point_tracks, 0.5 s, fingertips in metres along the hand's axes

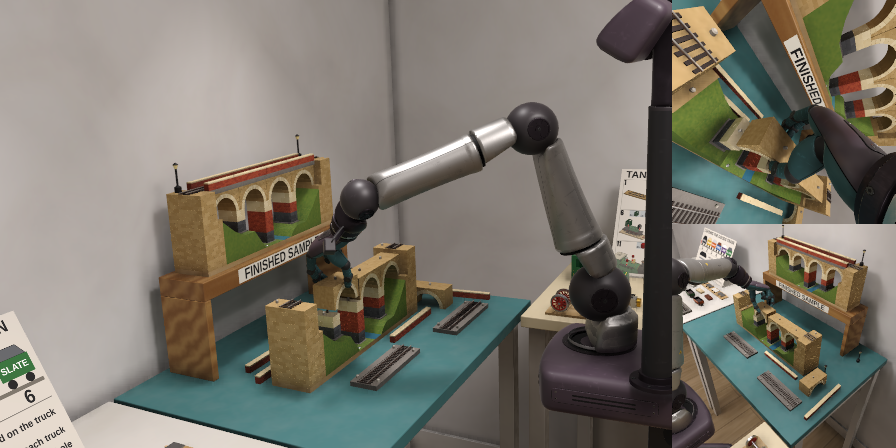R -3 119 1594, 27 80 54, -86 -6 51, 45, tips 15 16 124, 24 76 125, 6 76 125, -10 43 56, -22 42 51. Camera 643, -6 -97 -23
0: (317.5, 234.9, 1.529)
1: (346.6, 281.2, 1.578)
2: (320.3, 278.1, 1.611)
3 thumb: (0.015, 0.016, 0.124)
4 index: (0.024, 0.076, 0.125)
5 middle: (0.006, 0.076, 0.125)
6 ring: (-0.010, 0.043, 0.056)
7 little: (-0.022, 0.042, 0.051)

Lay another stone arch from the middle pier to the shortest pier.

0: (319.1, 237.7, 1.535)
1: (344.6, 283.8, 1.587)
2: (324.3, 281.4, 1.613)
3 thumb: (0.016, 0.037, 0.120)
4 index: (0.023, 0.066, 0.123)
5 middle: (0.006, 0.065, 0.122)
6 ring: (-0.011, 0.043, 0.056)
